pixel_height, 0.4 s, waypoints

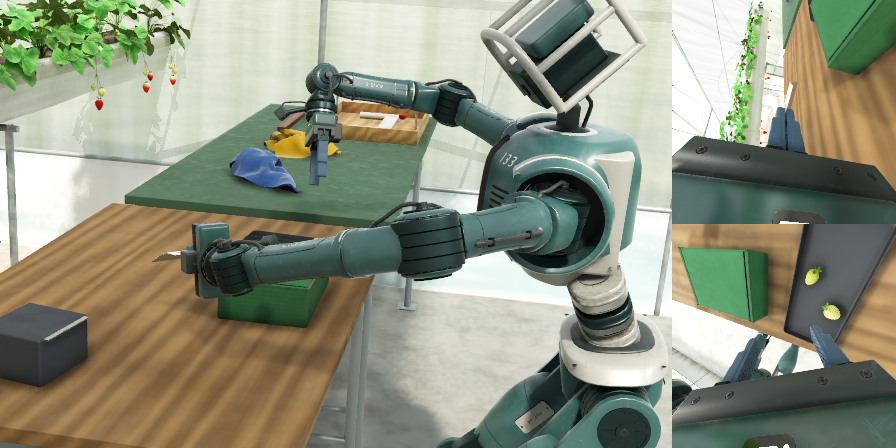R -13 461 1927, 0 89 -45, -17 44 88, 72. L -203 487 1455, -41 20 89, 9 98 -17, 0. Base. Camera 643, 2 28 96, 100 -5 0

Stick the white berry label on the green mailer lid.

R317175182499501499500 L240236155496547499503 B500500500
